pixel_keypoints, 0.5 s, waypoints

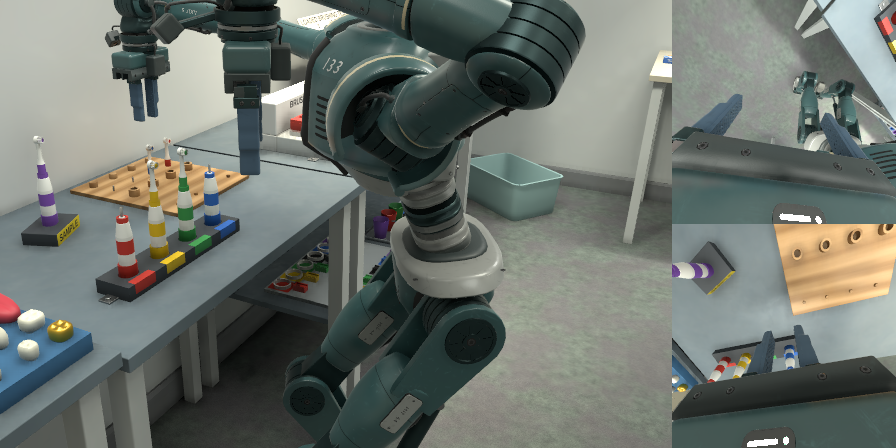R -370 -217 1378, -2 92 39, 44 -35 83, 28. L -95 -88 800, -1 91 40, -8 -40 91, 110. Base. Camera 1381, 1 -92 -40

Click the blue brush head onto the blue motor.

R305248633302333631316326628 L412221500 B500500500
